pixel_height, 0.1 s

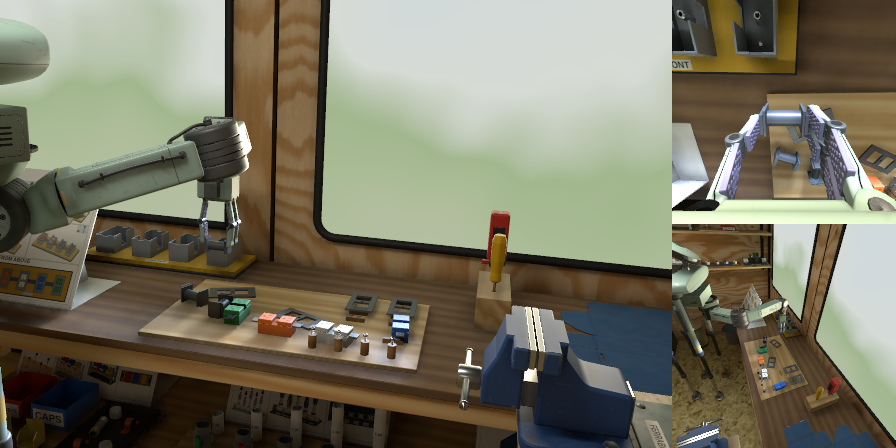R -259 406 1457, -1 100 -1, 97 0 -23, 56. Base. Camera 529, 1 24 97, 100 -4 0

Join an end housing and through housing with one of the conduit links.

R213228126501500500492 B500500500
